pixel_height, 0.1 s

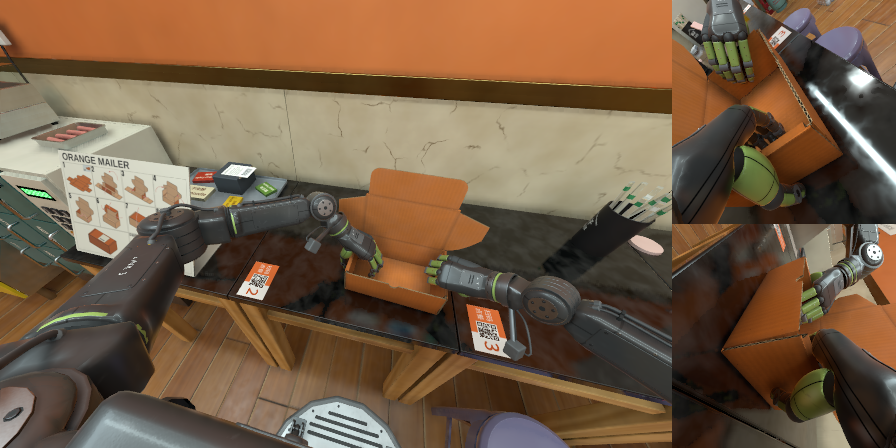R 266 510 315, 3 82 57, -94 -18 30, 11, tips 15 35 123, 22 61 125, 4 62 125, -12 62 121, -27 62 109. L 64 532 365, 4 100 0, -95 3 31, 57, tips 15 -11 124, 21 -82 125, 4 -84 125, -13 -82 122, -28 -85 109. Base. Camera 549, 0 70 72, 100 0 0

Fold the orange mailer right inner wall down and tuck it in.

R437279041500500501489t504531485i498482492m500490495r500496499l500498500 L356270007500500504485t500498500i500499500m500509500r500500500l500500500 B500500500
